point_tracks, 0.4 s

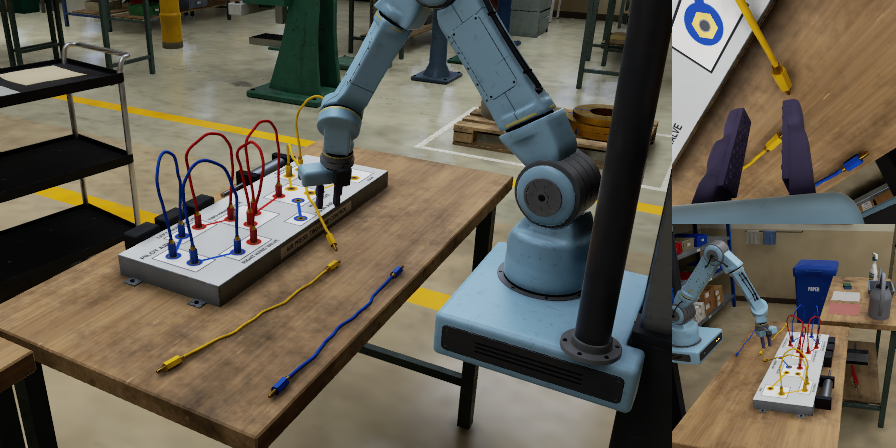R -4 -50 1503, -7 83 56, 94 -14 31, 26. Base. Camera 685, 1 -91 -42
0: (337.0, 149.0, 1.436)
1: (322.6, 200.7, 1.496)
2: (343.3, 198.0, 1.510)
base: (0.000, 0.000, 0.000)

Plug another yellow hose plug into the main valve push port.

0: (334.3, 172.8, 1.486)
1: (325.0, 228.1, 1.521)
2: (344.7, 224.7, 1.539)
